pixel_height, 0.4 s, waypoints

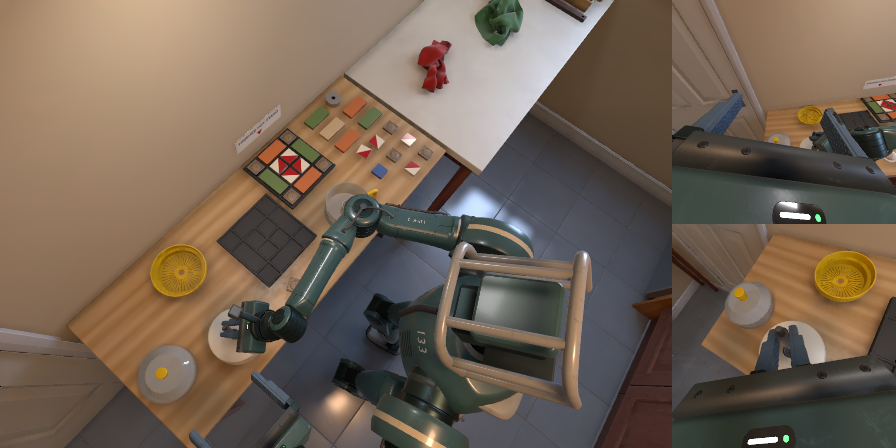R -170 979 106, -72 69 2, 3 0 100, 15. L -102 676 -45, -76 24 60, 64 38 66, 110. Base. Camera 1144, 9 93 37, 100 -9 0

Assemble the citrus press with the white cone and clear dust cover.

R227329162500500500497 B500500500
